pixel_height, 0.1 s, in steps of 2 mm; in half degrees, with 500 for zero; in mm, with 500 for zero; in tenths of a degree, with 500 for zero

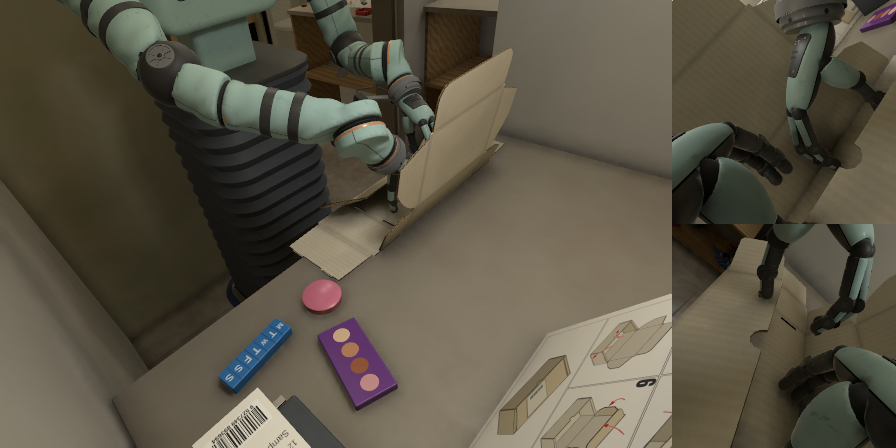R 83 431 573, 1 100 0, 89 -1 45, 62, tips 11 4 105, 18 78 105, 2 79 105. L 123 391 655, 13 95 -29, -40 32 86, 45, tips 13 -11 104, 17 -69 105, 3 -68 105. Base. Camera 1286, -8 63 77, 99 12 0

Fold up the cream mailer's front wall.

R409203422501500502506t504496500i500500500m503505501 L428161440499500499485t498495500i500500500 B500500500
